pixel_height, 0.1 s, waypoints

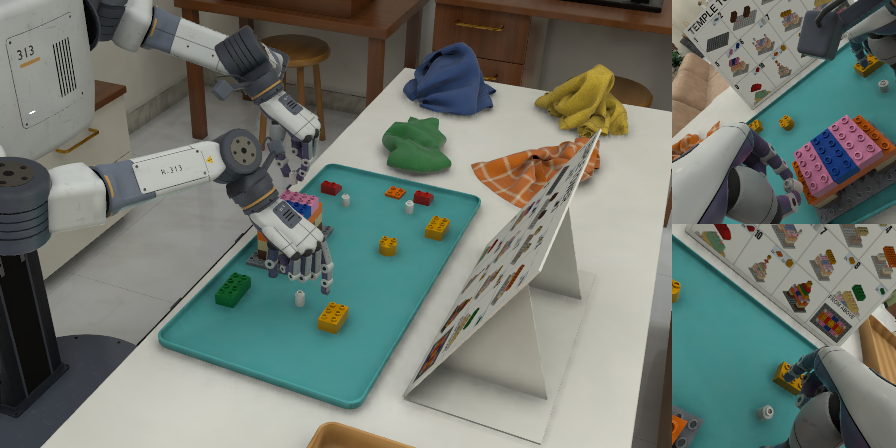R -44 747 1027, -1 100 0, 90 1 -43, 52, tips 15 1 124, 15 92 126, 6 43 74, -10 40 66, -21 39 60. L -60 679 1250, 0 100 0, -91 0 41, 4, tips 15 -32 124, 16 -58 126, 7 -45 63, -10 -43 56, -22 -41 51. Camera 800, 1 53 85, 100 -2 0

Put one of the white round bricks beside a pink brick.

R298278054500500500481t500514501i500489500m500500500r500501499l500500498 L293172117501497500496t501488497i502511496m500500500r500500500l500500500
